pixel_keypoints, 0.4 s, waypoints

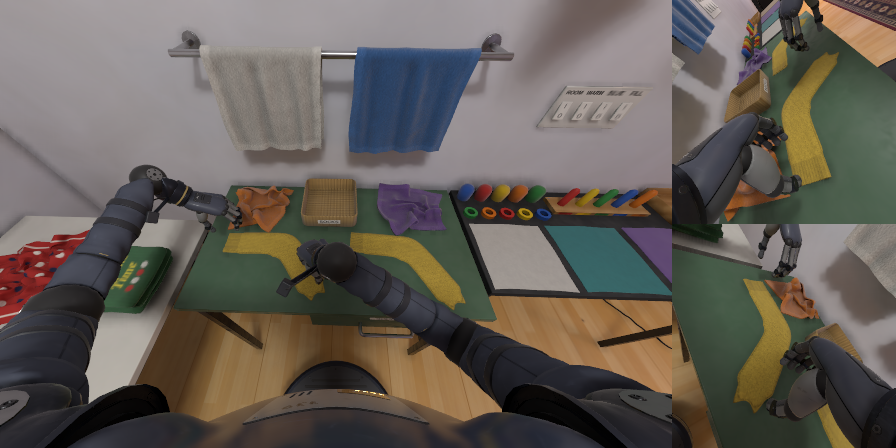R -67 127 614, 0 62 79, -54 -66 52, 56, tips 15 12 125, 21 82 126, 4 83 125, -12 83 122, -28 85 110. L -348 11 700, 0 61 79, -99 13 -10, 56, tips 15 -11 125, 21 -82 125, 4 -83 125, -12 -83 122, -28 -85 110. Base. Head 0 52. Camera 1455, 0 -62 -79

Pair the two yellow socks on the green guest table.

R466533497479587494465552501t500500500i500500500m500499500r500500500 L373465508379506508401502506t500500500i500500500m500499500r500500500 B500500500 E501500
